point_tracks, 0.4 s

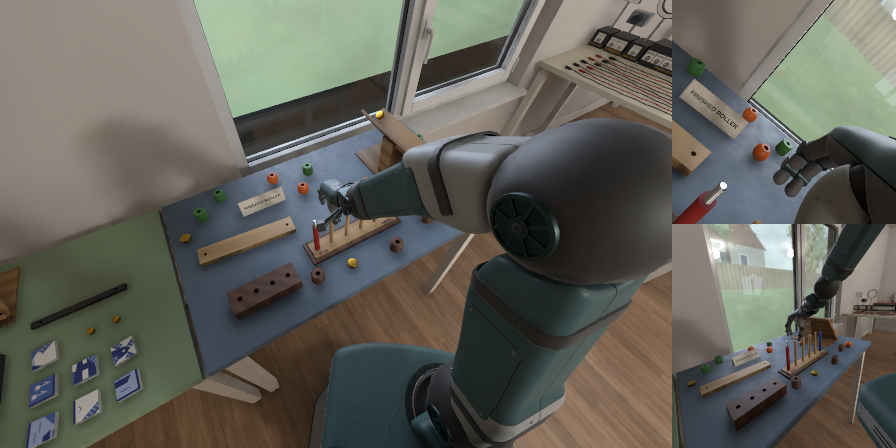R -15 -37 740, -6 47 88, -38 -83 42, 52, tips 15 13 124, 24 81 125, 6 80 125. Base. Camera 1530, 0 -59 -81
0: (331.8, 182.2, 0.635)
1: (334.6, 220.3, 0.725)
2: (324.6, 198.6, 0.755)
3: (0.015, 0.013, 0.124)
4: (0.024, 0.081, 0.125)
5: (0.006, 0.080, 0.125)
base: (0.000, 0.000, 0.000)

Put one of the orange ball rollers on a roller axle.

0: (318.6, 160.1, 0.671)
1: (323.9, 200.2, 0.758)
2: (314.5, 180.8, 0.791)
5: (0.006, 0.081, 0.125)
